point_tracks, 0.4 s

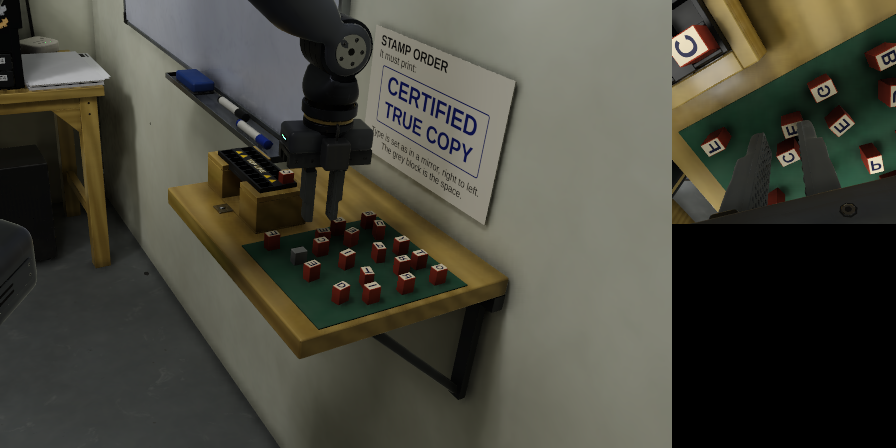R -22 -18 932, -10 88 47, 93 -8 35, 23. Base. Camera 1304, 9 -88 -47
0: (326.9, 124.5, 0.876)
1: (303.2, 210.4, 0.925)
2: (333.8, 208.1, 0.940)
base: (0.000, 0.000, 0.000)

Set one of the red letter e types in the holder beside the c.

0: (331.4, 124.2, 0.878)
1: (308.2, 210.2, 0.926)
2: (338.5, 207.4, 0.942)
